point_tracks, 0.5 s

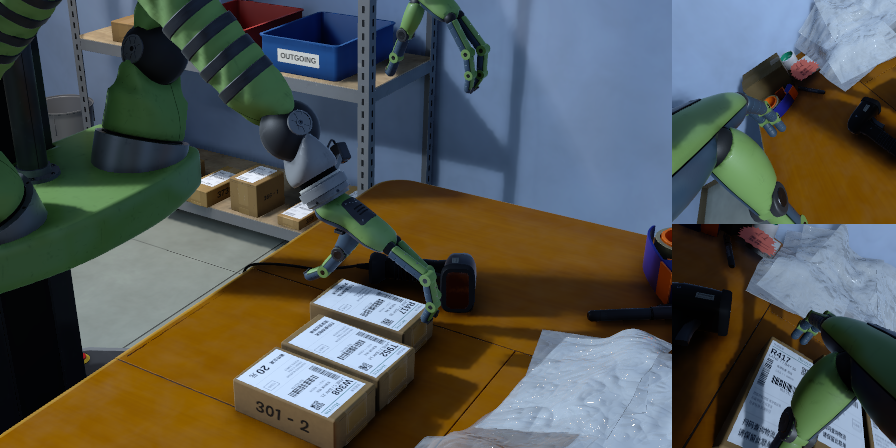R 41 103 1252, 1 90 44, 83 23 -50, 118, tips 15 -50 124, 23 135 126, 6 135 127. L 144 -226 1442, 1 90 43, -84 -23 49, 118, tips 15 27 141, 23 -110 144, 6 -110 144. Camera 685, -1 -90 -43
0: (366.8, 219.5, 1.200)
1: (323.1, 287.0, 1.286)
2: (411.7, 315.6, 1.218)
3: (0.015, -0.050, 0.124)
4: (0.023, 0.135, 0.126)
5: (0.006, 0.135, 0.127)
10: (432.1, -3.8, 1.390)
11: (389.6, 68.3, 1.476)
12: (470.2, 82.1, 1.409)
13: (0.015, 0.027, 0.141)
14: (0.023, -0.110, 0.144)
15: (0.006, -0.110, 0.144)

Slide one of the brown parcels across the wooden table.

0: (366.3, 229.5, 1.206)
1: (323.0, 296.1, 1.293)
2: (411.0, 325.1, 1.224)
3: (0.015, -0.051, 0.124)
5: (0.006, 0.135, 0.126)
10: (431.9, -3.8, 1.390)
11: (389.6, 68.3, 1.476)
12: (470.1, 82.0, 1.409)
